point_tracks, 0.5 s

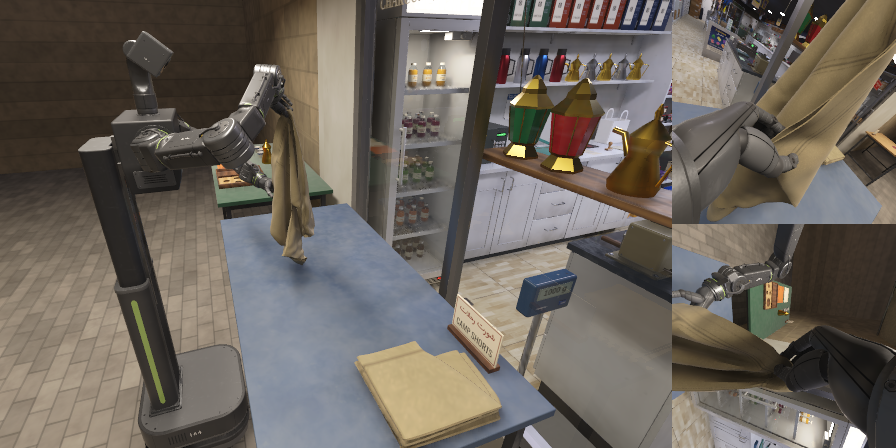R -165 -373 1224, 57 40 72, -64 -33 69, 0, tips 17 43 100, 19 52 107, 3 44 104, -11 40 102, -23 42 92. L -233 -110 1381, 19 69 -70, -98 9 -18, 16, tips 13 -27 103, 17 -55 105, 3 -57 105, -11 -55 102, -23 -57 91. Base. Camera 835, 0 -90 -43
0: (261.4, 90.2, 1.137)
1: (288.2, 114.0, 1.217)
2: (284.9, 113.3, 1.230)
3: (0.017, 0.043, 0.100)
4: (0.019, 0.052, 0.107)
5: (0.003, 0.044, 0.104)
6: (-0.011, 0.040, 0.102)
7: (-0.023, 0.042, 0.092)
10: (272.3, 176.0, 1.465)
11: (269.7, 194.8, 1.377)
12: (279.3, 194.1, 1.384)
13: (0.013, -0.027, 0.103)
14: (0.017, -0.055, 0.105)
15: (0.003, -0.057, 0.105)
16: (-0.011, -0.055, 0.102)
17: (-0.023, -0.057, 0.091)
base: (0.000, 0.000, 0.000)

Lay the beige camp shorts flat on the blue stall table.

0: (261.3, 90.0, 1.137)
1: (288.1, 113.9, 1.216)
2: (284.9, 113.2, 1.230)
3: (0.019, 0.071, 0.079)
4: (0.016, 0.023, 0.092)
5: (0.004, 0.035, 0.099)
10: (272.2, 176.0, 1.465)
11: (271.8, 194.7, 1.379)
12: (277.1, 194.3, 1.382)
13: (0.014, -0.046, 0.096)
14: (0.017, -0.044, 0.101)
15: (0.003, -0.051, 0.103)
16: (-0.011, -0.051, 0.102)
17: (-0.023, -0.052, 0.092)
